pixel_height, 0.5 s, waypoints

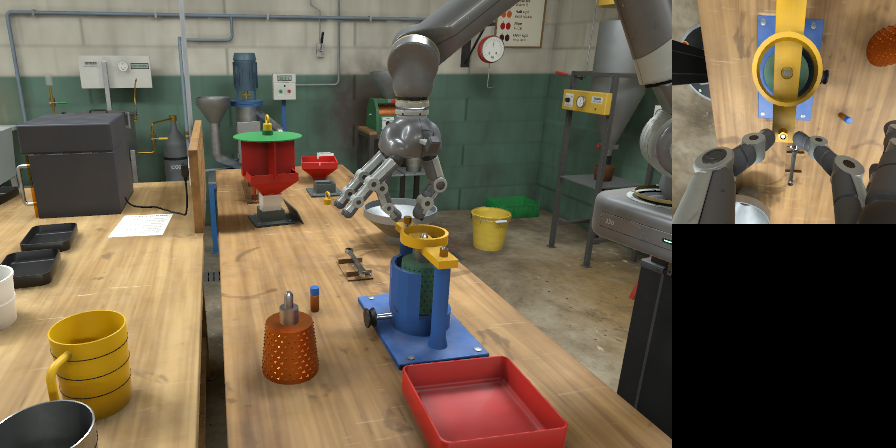R 137 279 967, 0 100 0, -97 0 -23, 23, tips 0 -24 176, 30 124 157, 0 22 178, -30 124 157. Camera 486, 0 30 95, 100 0 0

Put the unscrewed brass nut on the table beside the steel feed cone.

R406209205500619500501t500500500m500500500
